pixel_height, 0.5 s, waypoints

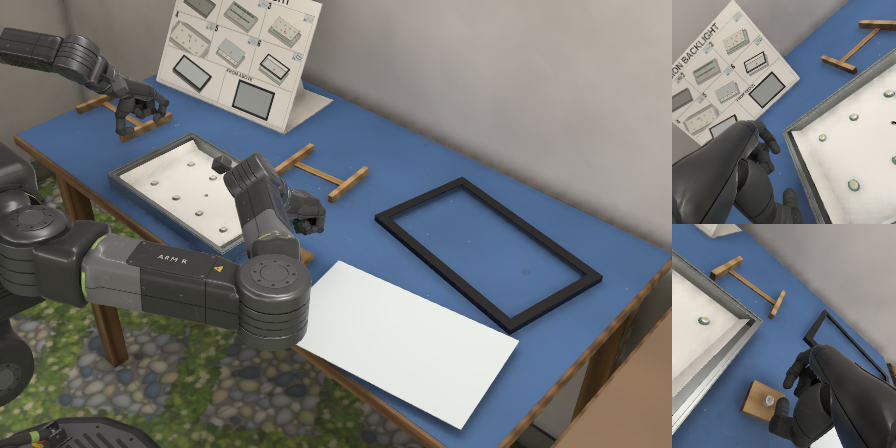R -72 922 1100, 0 100 0, 68 0 73, 4, tips 18 32 104, 19 59 104, 7 43 72, -10 40 65, -21 39 58. L -397 868 1389, 0 100 0, -68 0 -73, 30, tips 16 -15 107, 16 -79 108, 7 -43 74, -10 -41 66, -22 -39 60. Base. Camera 971, 0 63 78, 100 0 0

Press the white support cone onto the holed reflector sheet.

R294239047500500500508t500496502i498508503m499500502r500500502l501500502 L143128103500500500501t500501500i500500500m500500500r500501499l500500499 B500500500
